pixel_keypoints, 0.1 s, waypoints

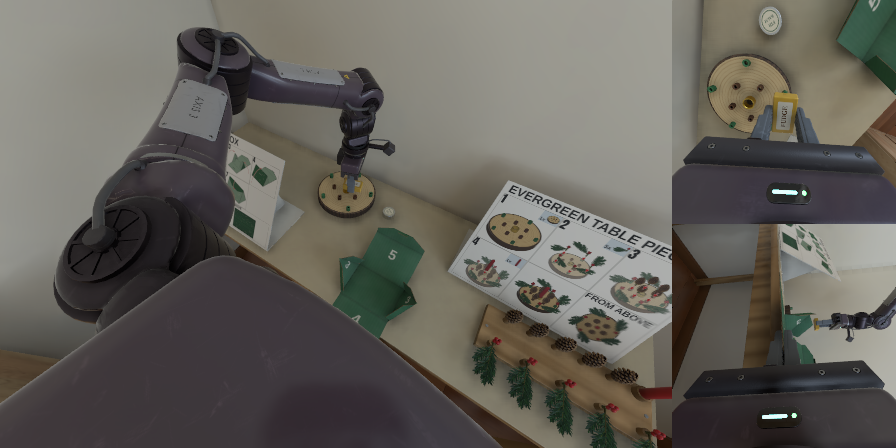R 60 302 665, -38 -76 53, 0 -57 -82, 1. L 50 -121 775, 0 58 82, -29 78 -55, 31. Base. Camera 718, 0 -58 -82

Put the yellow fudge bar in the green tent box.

R540742508519668503519666513 L518391501513446504517431498 B500489499
